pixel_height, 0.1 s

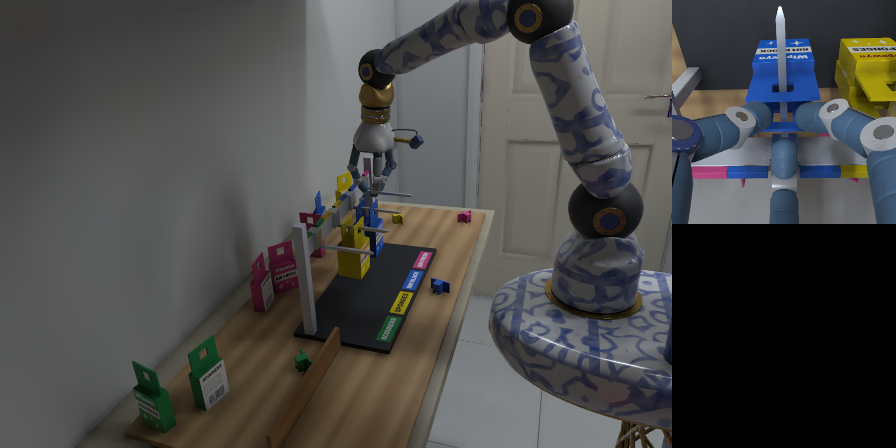R 49 427 1092, -8 100 5, -80 -3 -60, 19, tips 0 -18 146, 15 9 146, -15 9 146. Base. Camera 673, -3 42 91, 100 7 0

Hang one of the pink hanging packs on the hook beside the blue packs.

R360179265499508500502t500500500i501501500m499500500 B500500500
